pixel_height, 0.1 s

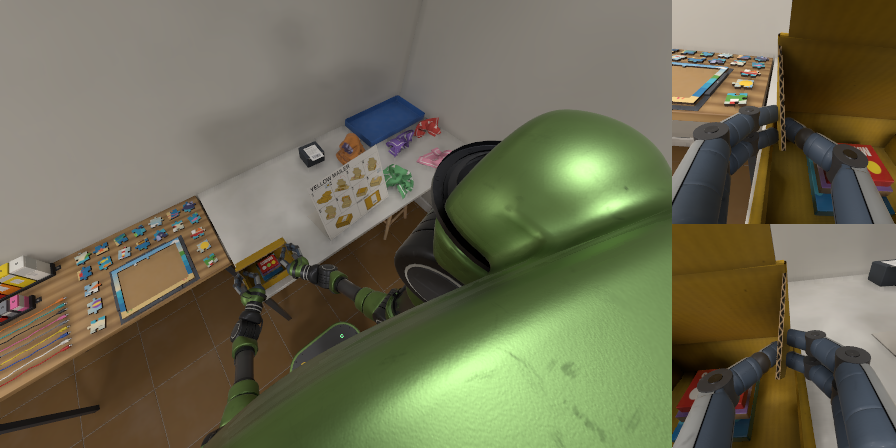R -217 900 403, -57 22 79, 81 0 59, 0, tips 0 -7 144, 12 9 146, -12 7 145. L -374 901 290, -56 21 80, 82 0 57, 0, tips 0 4 144, 12 -11 146, -12 -11 144. Base. Camera 1017, 0 86 51, 100 0 0

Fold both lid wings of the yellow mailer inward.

R286249108511498506500t500520488i500480490m500487493 L244275106509502509500t500487493i500527486m500503499 B500500500
